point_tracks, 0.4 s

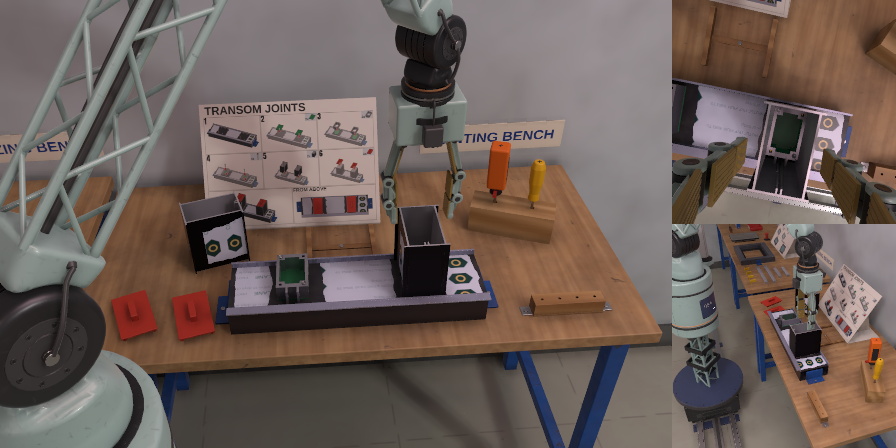R 161 -31 1260, 3 79 62, 99 -10 7, 94. Base. Camera 993, -3 -79 -61
0: (423.0, 152.8, 1.186)
1: (390.2, 209.4, 1.256)
2: (449.2, 203.6, 1.264)
base: (0.000, 0.000, 0.000)

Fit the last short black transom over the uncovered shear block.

0: (401.3, 145.2, 1.194)
1: (374.9, 210.5, 1.241)
2: (422.0, 188.7, 1.294)
